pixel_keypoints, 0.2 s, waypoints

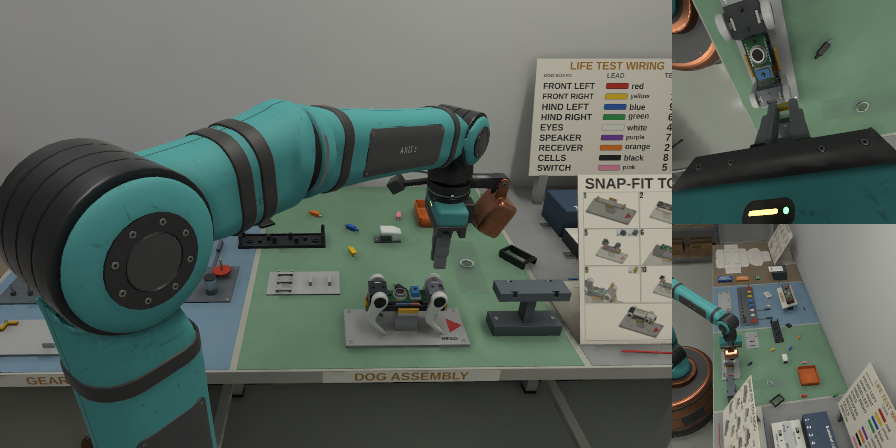R 180 59 873, -1 87 49, -1 -49 87, 15. Camera 616, 0 -87 -48

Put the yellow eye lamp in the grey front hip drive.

R613474485607574488603559483
